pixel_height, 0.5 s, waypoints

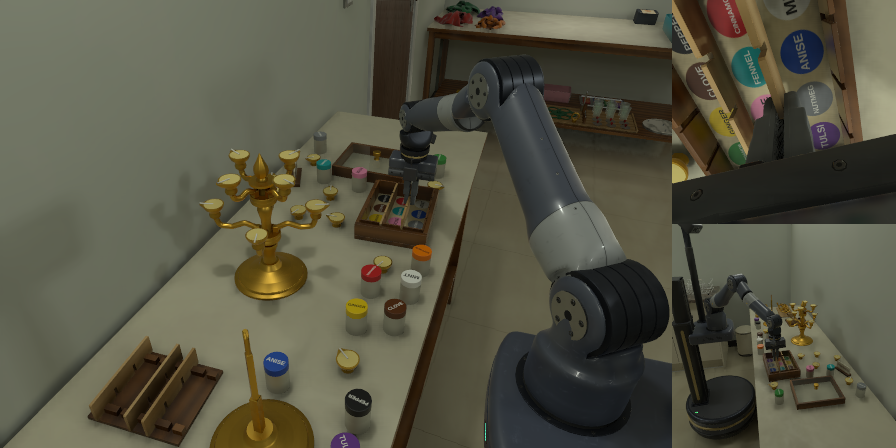R 186 659 1067, 1 100 3, 96 0 -29, 4. Base. Camera 729, 0 57 82, 100 0 0

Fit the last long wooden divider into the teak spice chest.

R408205047496500501496 B500500500
